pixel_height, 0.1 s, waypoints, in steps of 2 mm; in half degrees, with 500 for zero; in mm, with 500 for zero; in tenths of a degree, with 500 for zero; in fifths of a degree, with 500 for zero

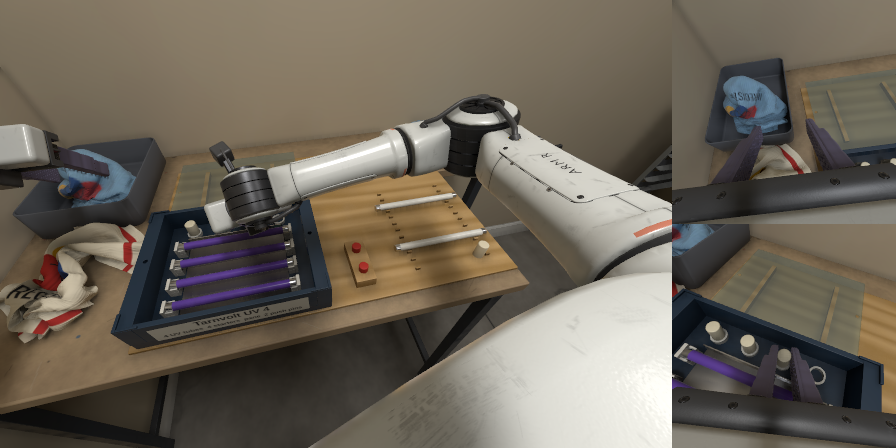R -191 414 414, -32 74 60, 88 0 47, 20. L -469 286 400, -17 70 69, 97 0 23, 70. Base. Head -28 47. Camera 1273, 0 73 69, 100 0 0

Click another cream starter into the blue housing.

R248215430497500498508 L076171492500501500500 B500500500 E505500
